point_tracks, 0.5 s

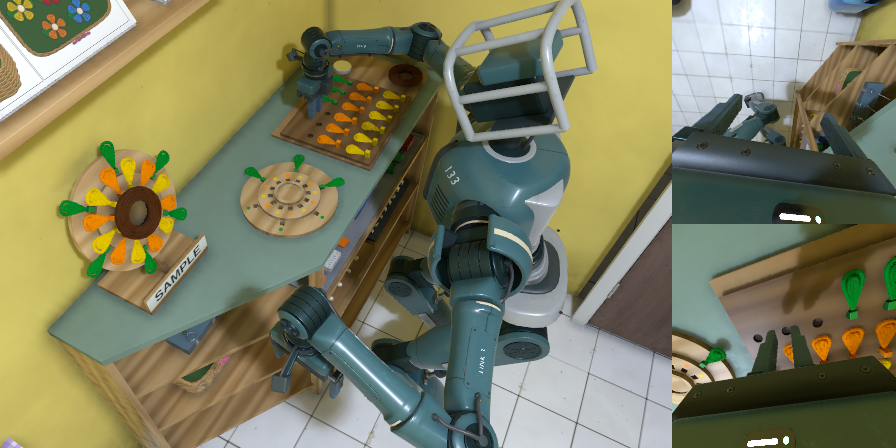R -58 -311 1501, -4 63 78, 49 -67 56, 20. L -50 255 954, -2 62 79, -80 -48 36, 110. Base. Camera 1840, 3 -63 -78
0: (314.5, 72.6, 1.408)
1: (310.2, 113.5, 1.490)
2: (317.6, 105.5, 1.512)
10: (304.7, 338.3, 0.860)
11: (277.7, 348.4, 0.978)
12: (335.9, 391.6, 0.931)
base: (0.000, 0.000, 0.000)

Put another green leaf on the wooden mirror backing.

0: (334.0, 55.2, 1.467)
1: (329.5, 95.4, 1.549)
2: (335.7, 87.6, 1.572)
10: (304.6, 338.2, 0.860)
11: (277.7, 348.4, 0.978)
12: (335.9, 391.6, 0.931)
